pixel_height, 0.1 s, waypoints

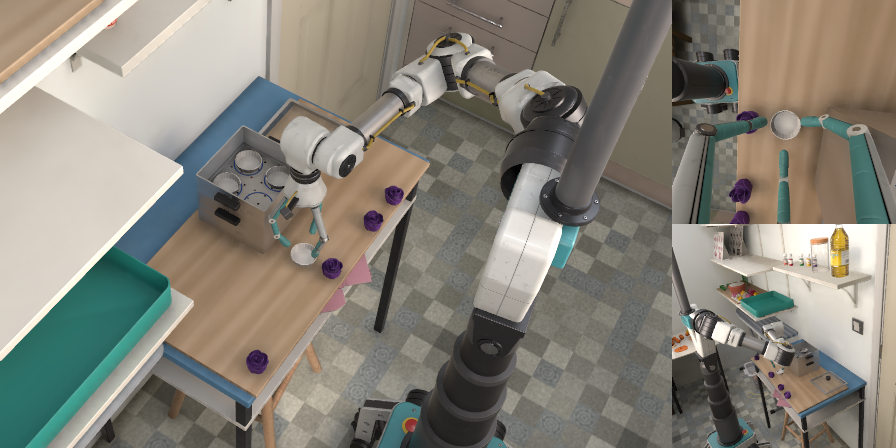R 60 1570 1143, 5 100 -7, -56 9 82, 59, tips 0 -36 200, 31 18 200, -31 18 200. Base. Camera 1640, 6 79 60, 100 -8 0

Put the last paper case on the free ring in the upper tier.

R304243063500500500504t500496500i503502500m497502500 B500500500
